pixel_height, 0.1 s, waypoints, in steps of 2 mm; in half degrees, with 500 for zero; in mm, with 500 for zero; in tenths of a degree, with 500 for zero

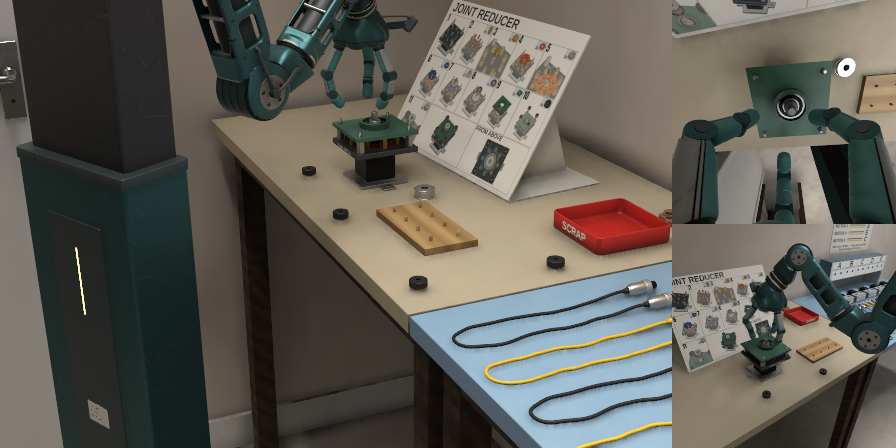R 33 476 1753, 1 100 1, -23 1 -97, 66, tips 0 -41 153, 36 21 152, -36 21 152. Base. Camera 1477, -1 38 93, 100 3 0

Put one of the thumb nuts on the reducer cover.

R317109487499497500500t500501500i500500500m500500500 B500500500
